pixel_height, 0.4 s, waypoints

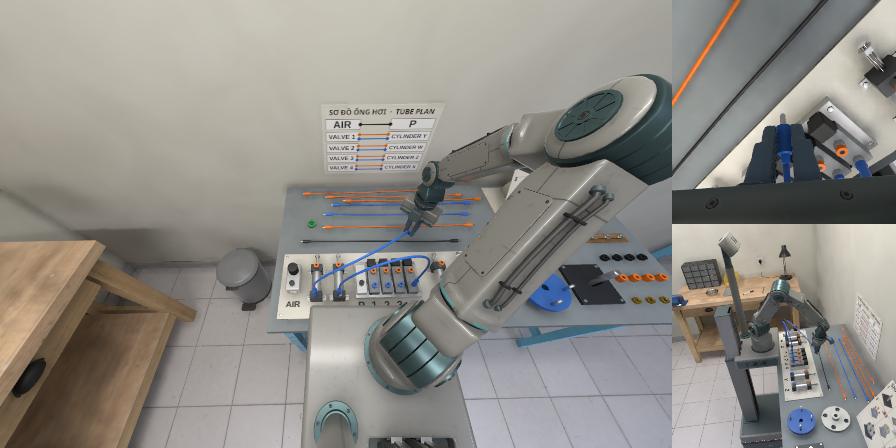R 250 630 424, -12 98 -15, 74 -1 -67, 12. Base. Head 0 54. Camera 759, 0 81 58, 100 0 0

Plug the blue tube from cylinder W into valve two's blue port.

R399244123464465524488 B500500500
